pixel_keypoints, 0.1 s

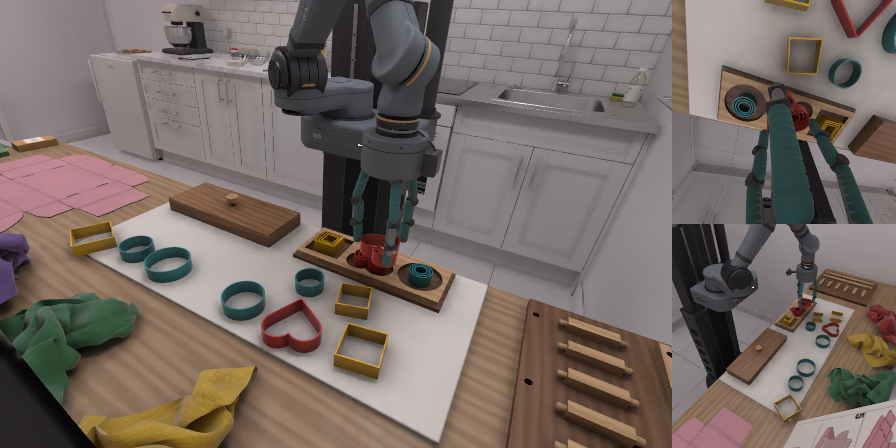R 84 33 644, -4 87 49, -84 24 -48, 82. Camera 437, 4 -86 -50

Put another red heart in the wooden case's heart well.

R547430534555506541524536520
